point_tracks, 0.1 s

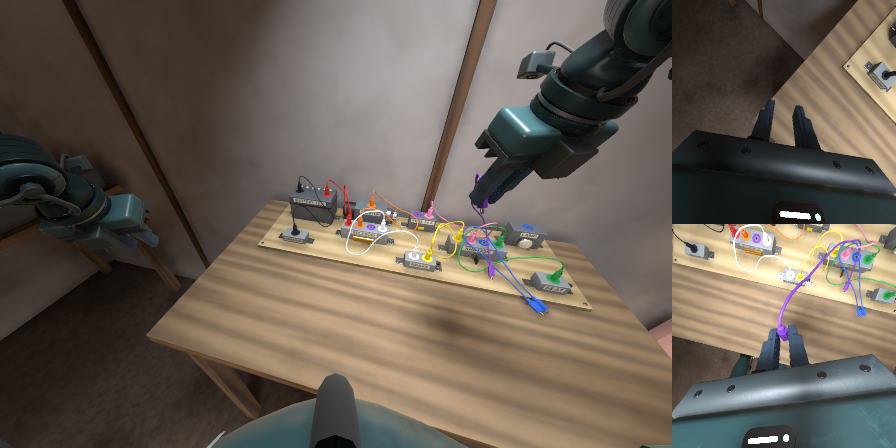R 218 -43 326, -7 54 84, 98 -11 15, 13. L -379 35 436, -11 46 88, 96 -17 20, 26. Base. Head 0 38. Camera 506, 0 -79 -62
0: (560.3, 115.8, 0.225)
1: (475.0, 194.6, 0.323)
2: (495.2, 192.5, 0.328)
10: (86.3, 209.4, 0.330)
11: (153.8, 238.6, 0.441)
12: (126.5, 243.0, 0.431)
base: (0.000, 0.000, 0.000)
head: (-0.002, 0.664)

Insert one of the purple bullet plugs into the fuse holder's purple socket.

0: (568.0, 76.1, 0.198)
1: (471.8, 168.5, 0.303)
2: (484.7, 167.1, 0.306)
10: (86.3, 209.6, 0.330)
11: (153.8, 238.8, 0.441)
12: (126.6, 243.2, 0.431)
